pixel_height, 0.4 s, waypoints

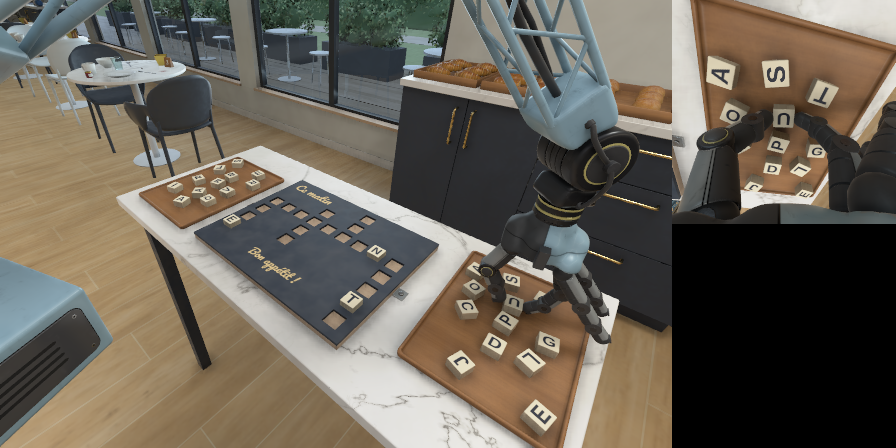R 327 450 407, 1 100 -1, 86 -1 -50, 27, tips 0 -27 176, 30 124 157, 0 24 179, -30 123 159. Camera 485, 1 58 81, 100 -1 0

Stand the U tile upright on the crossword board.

R517291047500499500485t500501500i500491507m500496498r500497502
